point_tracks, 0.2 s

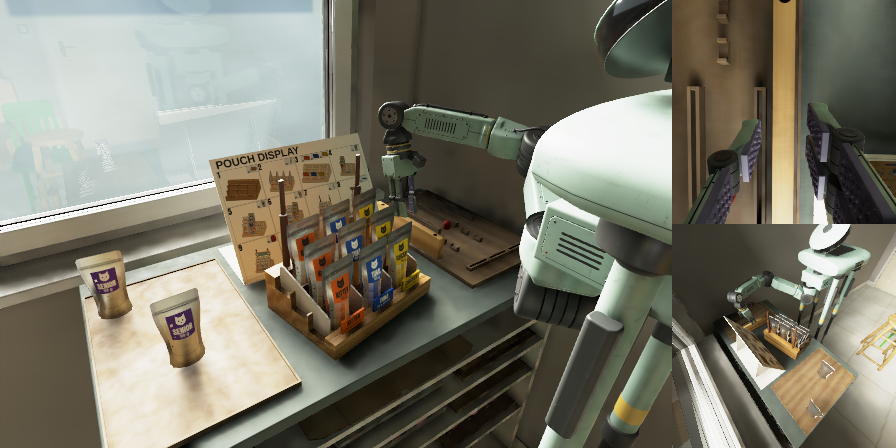R 190 -43 1106, 16 96 24, -84 26 -48, 34. Base. Camera 585, 0 -88 -48
0: (399.9, 162.9, 1.078)
1: (412.9, 204.7, 1.119)
2: (397.9, 209.6, 1.093)
base: (0.000, 0.000, 0.000)

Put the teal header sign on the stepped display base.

0: (399.4, 173.0, 1.090)
1: (412.3, 214.0, 1.132)
2: (397.4, 219.0, 1.106)
